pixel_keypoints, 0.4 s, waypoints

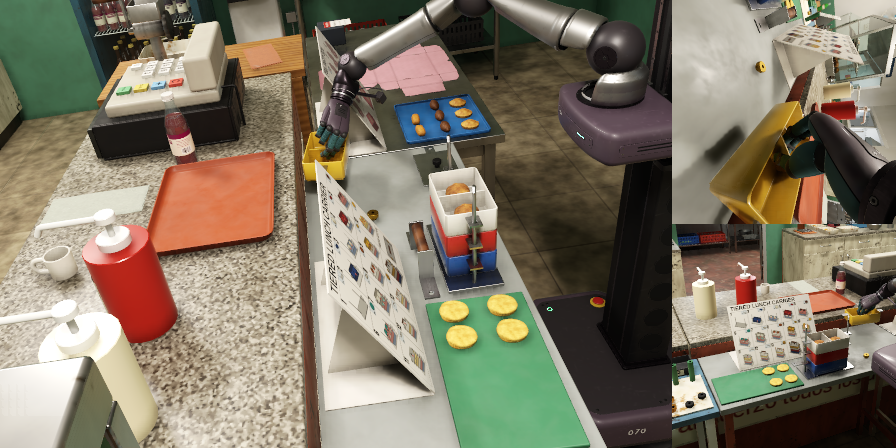R -25 -187 1639, -43 77 48, 8 56 -83, 0, tips 17 40 124, 23 53 125, 7 51 125, -10 41 58, -21 41 52. Base. Camera 872, -13 -82 -56

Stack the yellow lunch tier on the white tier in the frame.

R515278441493339443494345442t501531484i497485493m498485491r499501499l500500499 B500500500
